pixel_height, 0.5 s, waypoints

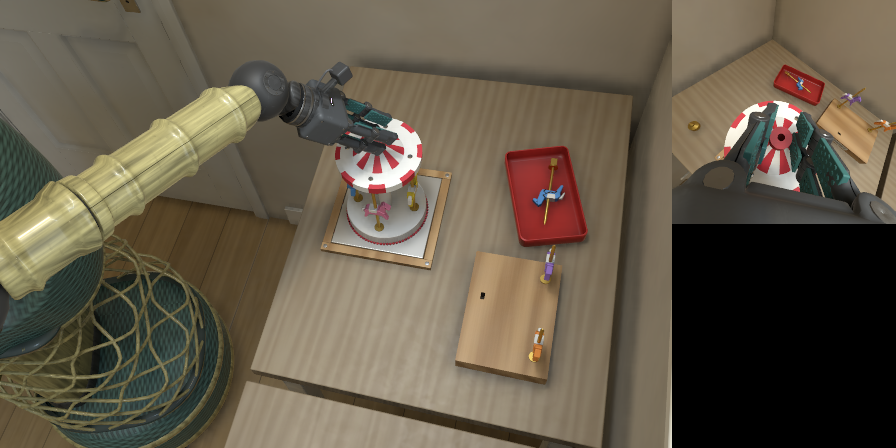R -67 918 699, 68 72 14, 20 1 -98, 27. Camera 1177, -13 86 50, 99 15 0

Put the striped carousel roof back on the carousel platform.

R377136247500500500473
